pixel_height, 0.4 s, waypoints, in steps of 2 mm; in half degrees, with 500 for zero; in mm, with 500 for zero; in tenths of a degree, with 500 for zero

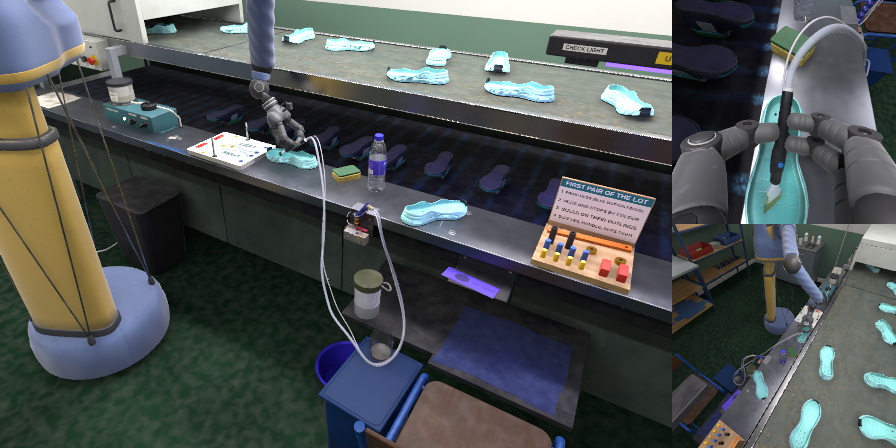R -145 732 1675, 57 77 -28, -48 3 -88, 6, tips 0 -16 158, 15 12 159, -15 11 159. Base. Camera 1562, 0 55 83, 100 -1 0

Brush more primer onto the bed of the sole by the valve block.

R300144418499500500494t500517489i500483488m500488495 B500500500
